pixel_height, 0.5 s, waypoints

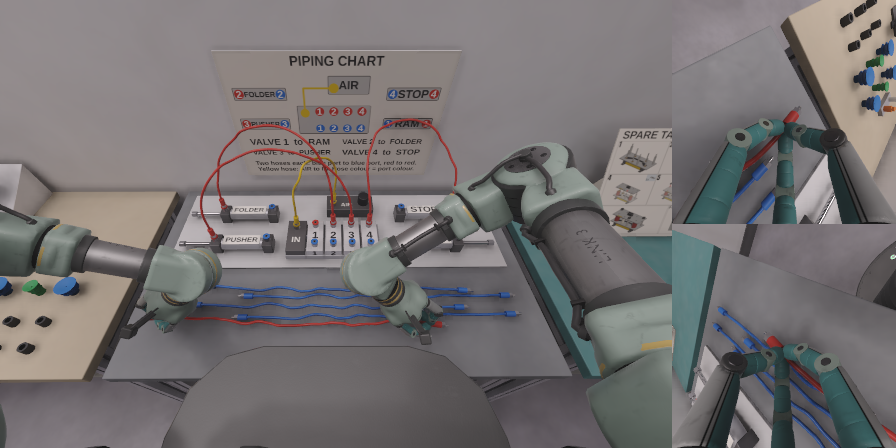R 196 612 233, 61 79 -7, -78 61 9, 1, tips 0 -8 145, 8 2 147, -9 2 147. L -388 612 248, -61 79 2, -79 -61 2, 2, tips 0 9 146, 9 -3 147, -8 -2 147. Base. Head 0 50. Camera 670, 0 77 64, 100 0 0

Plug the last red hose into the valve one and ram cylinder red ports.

R424316081501500508499t500502499i488496494m512496494 L157310080500500492498t500497498i490503495m510504495 B500500500
